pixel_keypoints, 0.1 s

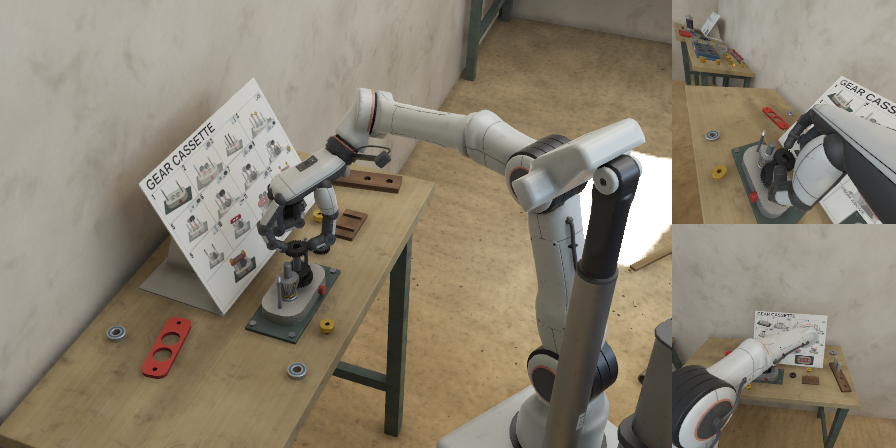R -73 51 1774, -7 94 34, -95 5 -32, 21, tips 25 38 155, 24 96 157, 9 64 90, -14 61 80, -31 59 73. Base. Camera 1246, -1 -79 -62

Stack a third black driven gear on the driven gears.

R464461507467550505454551508t501518493i503482492m500500501r500500500l500500501 B500500500
